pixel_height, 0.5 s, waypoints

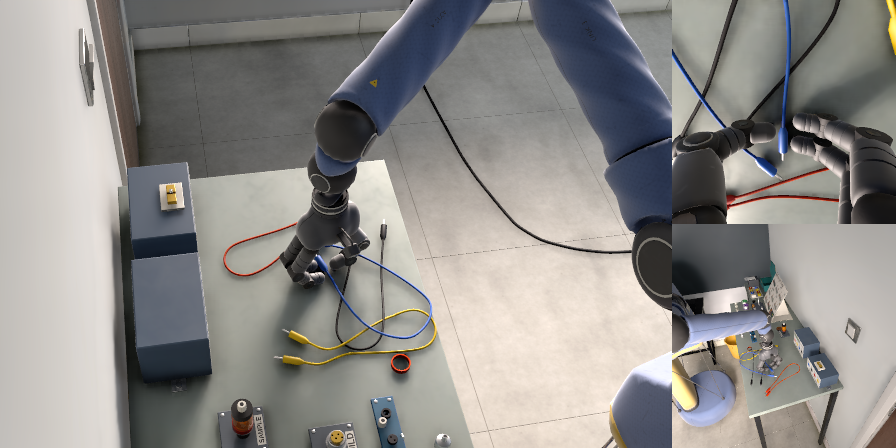R 57 1245 908, 1 100 -1, -89 0 -46, 18, tips 0 -21 159, 15 20 160, -15 19 160. Base. Camera 1248, 5 77 63, 100 -6 0

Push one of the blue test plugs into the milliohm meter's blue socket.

R324271002500500500491t500505500i500495500m500496500 B500500500
